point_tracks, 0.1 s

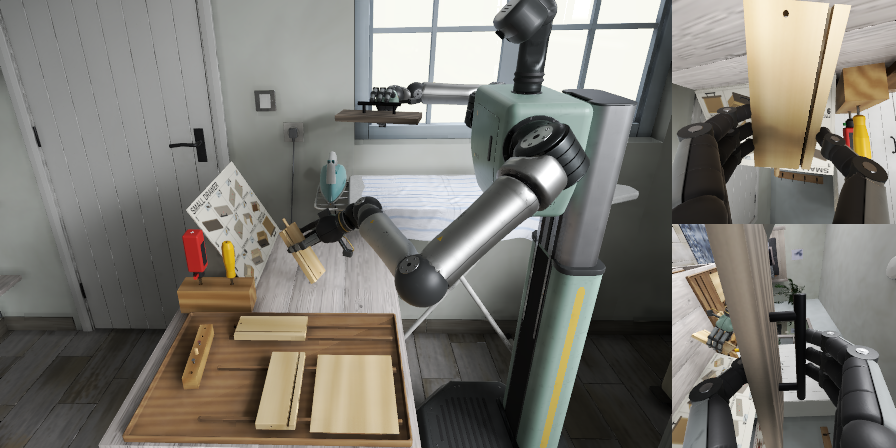R 138 -359 1432, -30 42 -85, -3 -90 -44, 47, tips 0 -34 145, 23 30 146, 0 30 146, -23 30 146. L -100 53 1294, -78 37 50, -39 34 -86, 68, tips 0 45 145, 23 -41 146, 0 -41 147, -23 -41 146. Base. Camera 725, -2 -91 -42
0: (386.7, 101.2, 1.534)
1: (378.7, 119.3, 1.446)
2: (379.1, 97.7, 1.417)
3: (0.000, -0.034, 0.145)
4: (0.023, 0.030, 0.146)
5: (0.000, 0.030, 0.146)
6: (-0.023, 0.030, 0.146)
10: (332.6, 226.2, 1.234)
11: (292.4, 247.7, 1.256)
12: (306.5, 235.9, 1.332)
13: (0.000, 0.045, 0.145)
14: (0.023, -0.041, 0.146)
15: (0.000, -0.041, 0.147)
16: (-0.023, -0.041, 0.146)
base: (0.000, 0.000, 0.000)

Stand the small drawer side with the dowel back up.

0: (386.7, 101.0, 1.534)
1: (378.8, 116.8, 1.443)
2: (379.1, 99.9, 1.420)
3: (0.000, 0.002, 0.131)
4: (0.023, 0.011, 0.141)
5: (0.000, 0.011, 0.141)
6: (-0.023, 0.010, 0.140)
10: (336.3, 230.2, 1.229)
11: (294.8, 246.2, 1.255)
12: (306.3, 236.1, 1.318)
13: (0.000, 0.006, 0.135)
14: (0.023, -0.017, 0.142)
15: (0.000, -0.018, 0.143)
16: (-0.023, -0.018, 0.142)
